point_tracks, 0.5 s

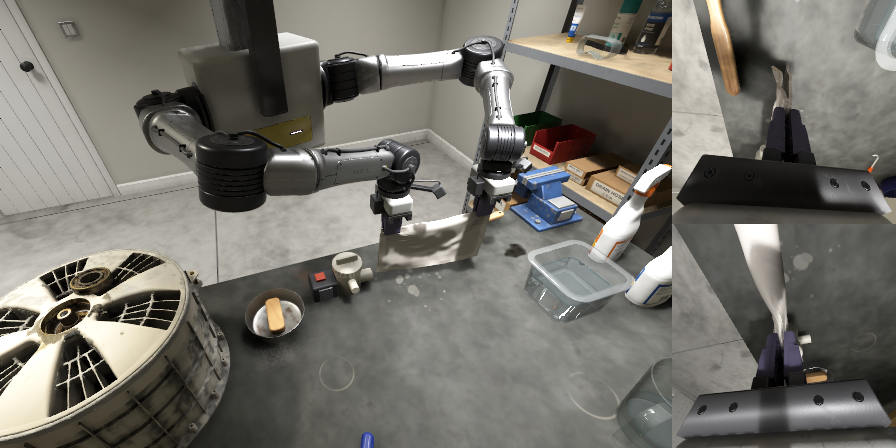R 129 8 776, 5 78 62, 23 60 -77, 5. L 359 -36 812, 5 78 63, 23 60 -76, 4. Base. Camera 1468, -5 -78 -63
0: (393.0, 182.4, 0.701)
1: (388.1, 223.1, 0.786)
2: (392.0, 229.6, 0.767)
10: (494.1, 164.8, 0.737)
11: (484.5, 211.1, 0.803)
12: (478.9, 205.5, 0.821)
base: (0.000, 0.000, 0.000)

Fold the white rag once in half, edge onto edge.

0: (397.8, 202.3, 0.696)
1: (392.7, 241.8, 0.778)
2: (395.9, 247.4, 0.763)
10: (499.1, 183.6, 0.732)
11: (488.6, 228.2, 0.799)
12: (483.8, 223.2, 0.815)
